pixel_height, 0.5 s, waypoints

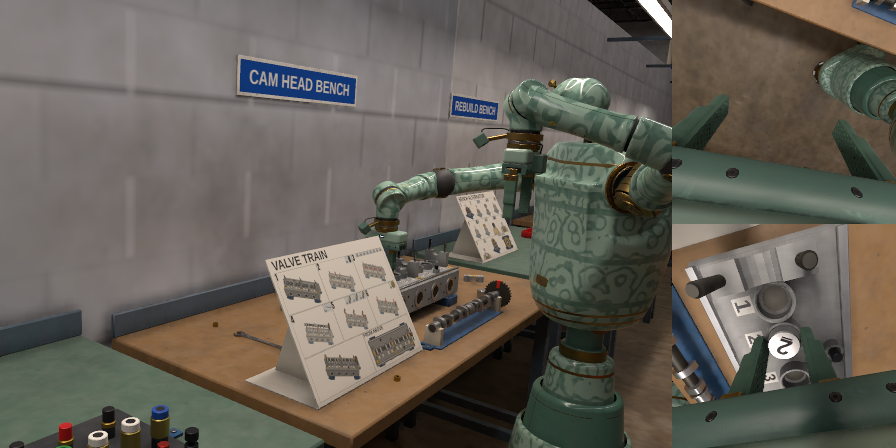R 153 395 1623, 0 100 0, -81 0 58, 35. L 370 146 1197, 0 100 0, 51 0 86, 110. Base. Camera 534, 1 16 99, 100 -6 0

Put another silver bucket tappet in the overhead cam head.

R382265157500500500507 L516209388 B500500500
